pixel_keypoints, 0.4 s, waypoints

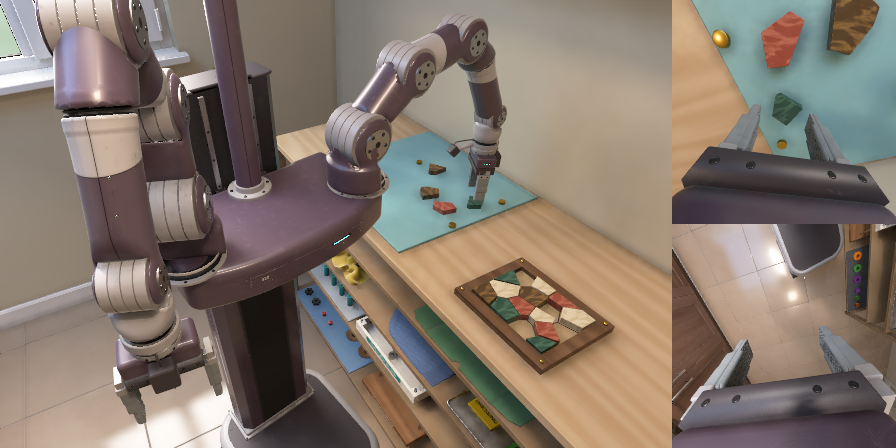R -220 241 645, 3 80 61, 92 -26 30, 94. L 397 -99 1306, 2 80 60, 2 -60 80, 63. Base. Camera 1645, -2 -80 -60

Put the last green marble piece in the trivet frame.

R321674499301779499383734500 L642405519632447518638472520 B500500500
